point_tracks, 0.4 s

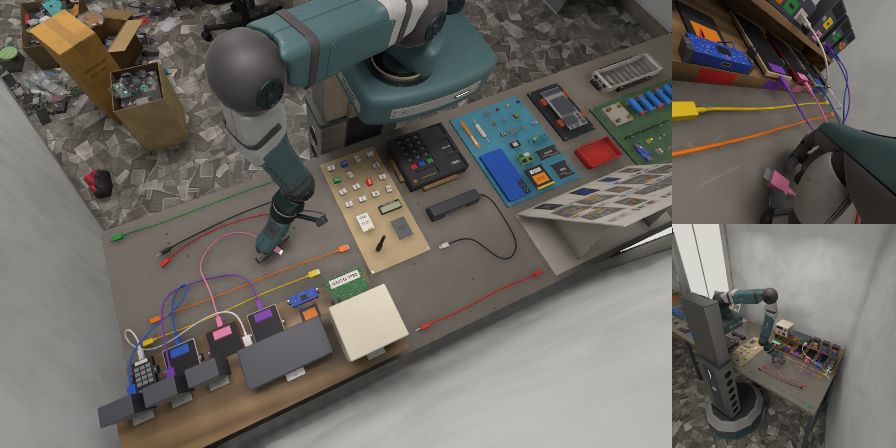R -167 68 928, -8 34 94, -67 67 -30, 14, tips 18 27 106, 17 67 108, 7 43 74. Base. Camera 1690, 3 -38 -93
0: (268.7, 234.7, 0.816)
1: (277.5, 244.0, 0.933)
2: (268.5, 252.7, 0.923)
3: (0.018, 0.027, 0.106)
4: (0.017, 0.067, 0.108)
5: (0.007, 0.043, 0.074)
base: (0.000, 0.000, 0.000)

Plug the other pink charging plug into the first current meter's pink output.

0: (273.1, 237.2, 0.817)
1: (276.5, 243.0, 0.936)
2: (268.9, 252.7, 0.925)
3: (0.017, 0.026, 0.106)
5: (0.007, 0.044, 0.073)
